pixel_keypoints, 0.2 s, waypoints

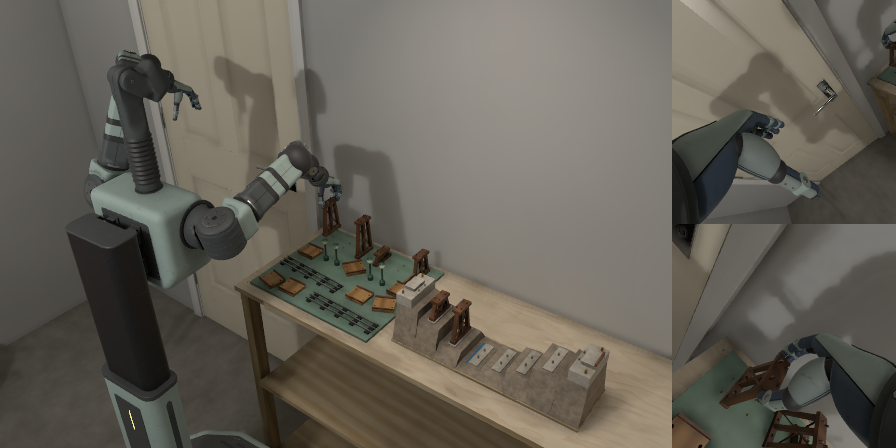R -21 -73 2200, 7 85 52, 64 -44 63, 51, tips 13 8 104, 20 72 105, 6 72 105, -8 34 49. L -468 -351 2127, 6 85 52, -59 45 -67, 81, tips 13 10 103, 18 -89 104, 3 -89 105, -11 -90 102. Base. Camera 2092, -6 -85 -52

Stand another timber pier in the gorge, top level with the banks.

R498402480494458482506447478t501513499i499492500m500493499r500501498 L344277500339340500363324500 B500500500
